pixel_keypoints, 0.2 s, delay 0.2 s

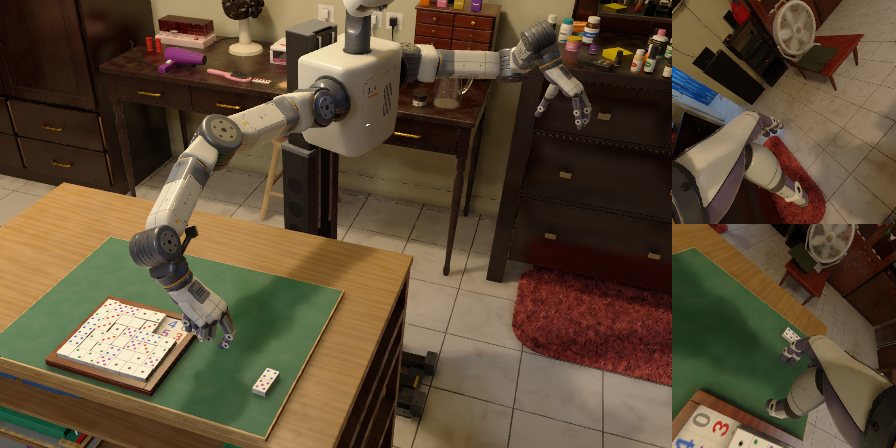R -260 220 1300, -15 79 59, 93 31 -18, 62, tips 15 8 125, 24 85 126, 6 85 125, -10 40 66, -21 39 60. L 599 -283 1732, -2 84 55, -80 -34 50, 96, tips 15 12 123, 21 -106 124, 4 -106 125, -13 -107 122, -28 -104 102. Base. Camera 1814, 2 -84 -55

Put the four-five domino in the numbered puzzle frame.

R400624492390685490418699487t500510500i500491500m500491500r500500500l500499500 L730277500 B500500500
